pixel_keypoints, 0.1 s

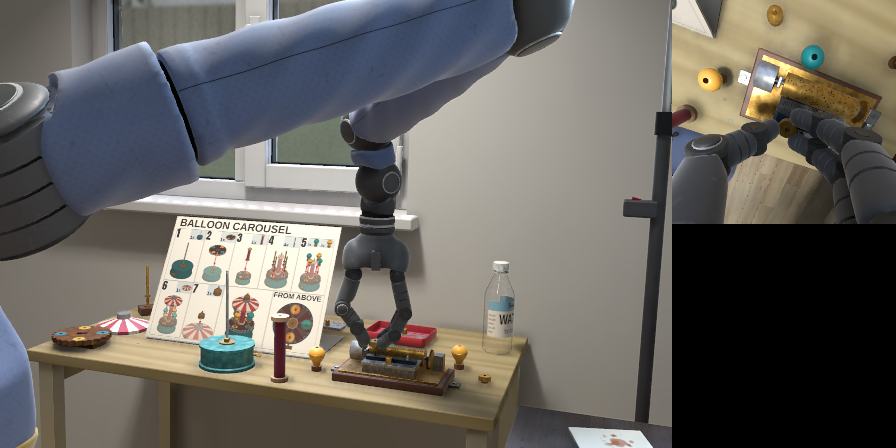R 64 189 1310, -2 99 14, 100 3 -5, 9, tips 0 -16 176, 15 16 178, -15 15 178. Camera 446, 2 -99 -14

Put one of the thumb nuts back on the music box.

R538568501531670501542670501t500507497i500493498m500495498
